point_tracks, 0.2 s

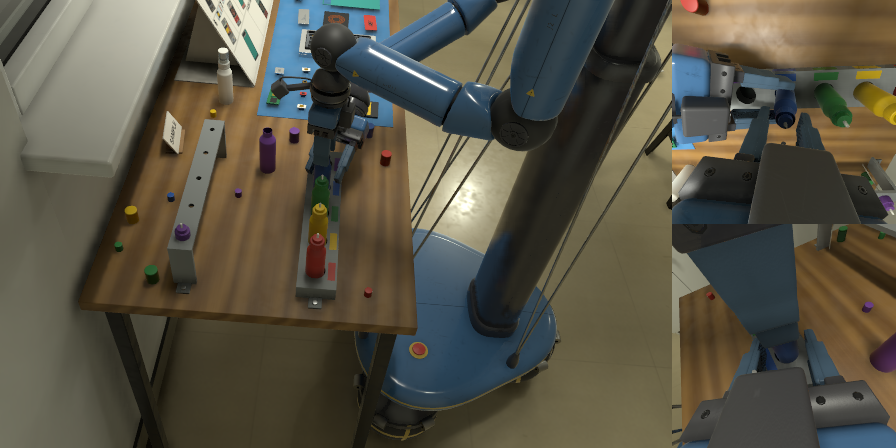R -22 -104 1209, -37 91 -19, -92 -33 20, 50. L -21 -137 1158, -8 67 74, -26 70 -66, 36. Base. Camera 891, 8 -67 -74
0: (345.8, 116.5, 1.231)
1: (340.0, 175.7, 1.202)
2: (307.4, 164.5, 1.216)
10: (328.2, 98.4, 1.070)
11: (319.5, 160.0, 1.140)
12: (327.6, 141.4, 1.177)
base: (0.000, 0.000, 0.000)

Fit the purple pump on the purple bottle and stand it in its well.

0: (349.3, 100.9, 1.262)
1: (345.2, 158.4, 1.233)
2: (312.9, 148.3, 1.246)
10: (327.0, 86.3, 1.047)
11: (320.9, 150.3, 1.117)
12: (323.8, 130.8, 1.154)
